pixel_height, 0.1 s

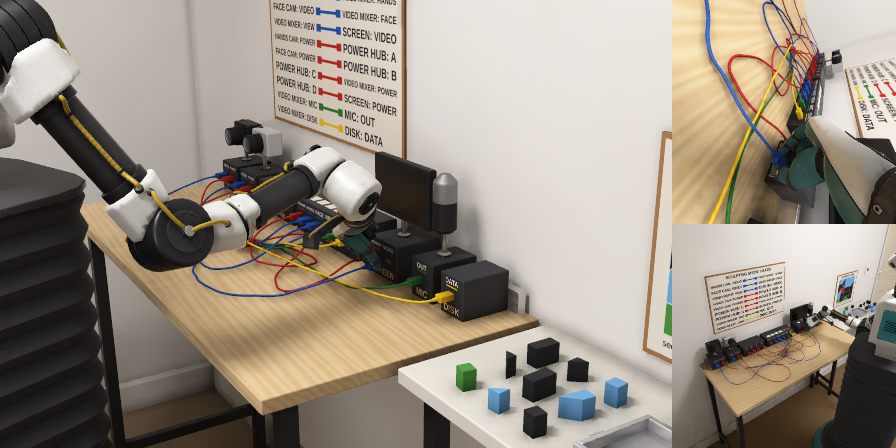R 49 555 1484, 48 84 27, -49 0 87, 7, tips 15 32 124, 15 63 126, 7 45 64, -10 42 57, -21 41 52. Base. Camera 600, -1 31 95, 100 3 0

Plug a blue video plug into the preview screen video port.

R370261045500500500493t500505499i501493498m500500500r500500501l500500501 B500500500
